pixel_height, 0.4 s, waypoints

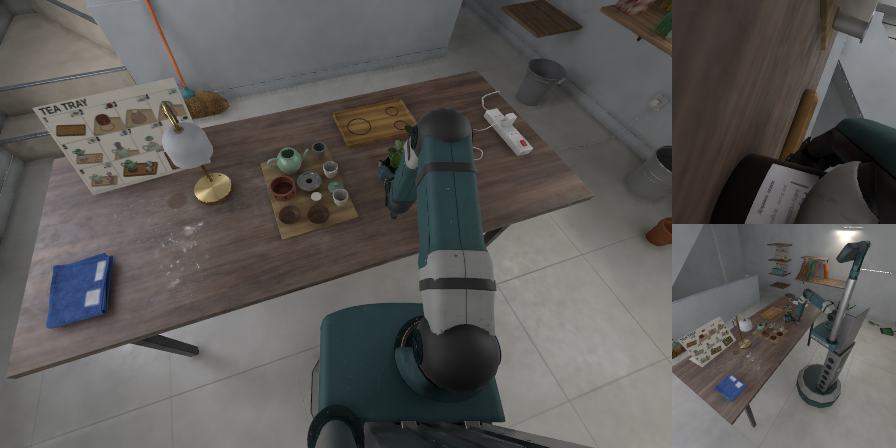R 220 810 688, 59 46 66, -74 0 67, 68, tips 16 2 125, 21 85 126, 4 86 125. Base. Head 0 60. Camera 848, 0 87 50, 100 0 0

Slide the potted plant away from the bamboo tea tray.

R415174038500513500485t499511500i500491500m500496500
